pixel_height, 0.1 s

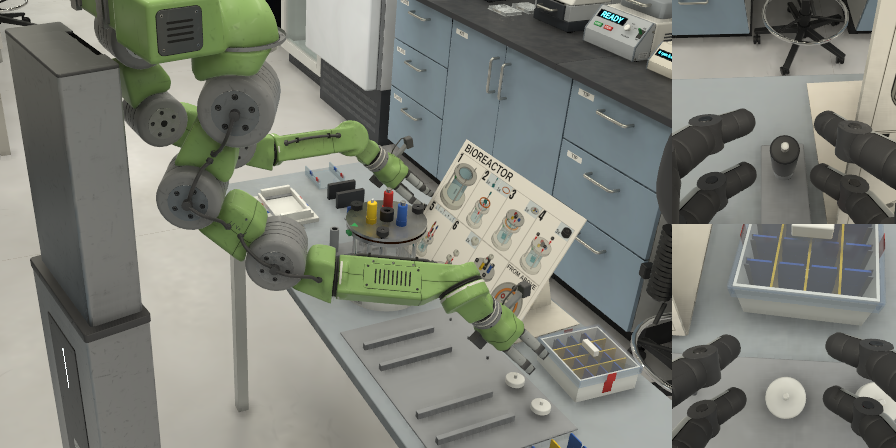R 376 946 1234, 58 75 33, 49 1 -87, 50, tips 19 -33 147, 18 33 147, -18 33 146, -18 -33 147. L 232 917 1803, 70 67 26, 35 0 -94, 34, tips 19 25 147, 18 -25 147, -18 -25 146, -18 25 147. Base. Camera 1033, 2 49 87, 100 -3 0

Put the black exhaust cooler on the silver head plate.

R521360058500500500499i500501500m500500500r500500500 L417202089500500500501t500500500i500499500m500499500r500501500 B500500500
